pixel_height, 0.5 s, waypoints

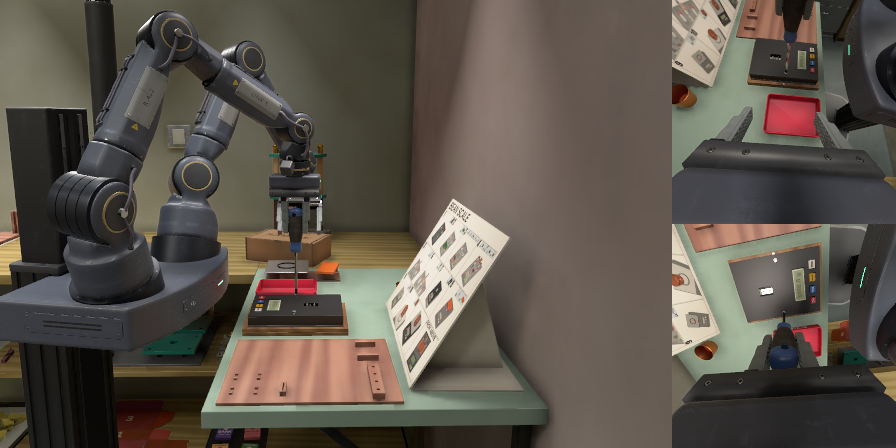R -90 246 1203, 0 100 1, -100 0 4, 33. L -93 284 1373, 2 71 -71, -100 0 -3, 89. Base. Camera 443, 0 19 98, 100 -1 0

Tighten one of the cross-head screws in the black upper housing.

R295224204500514500467 L298228159 B500500500
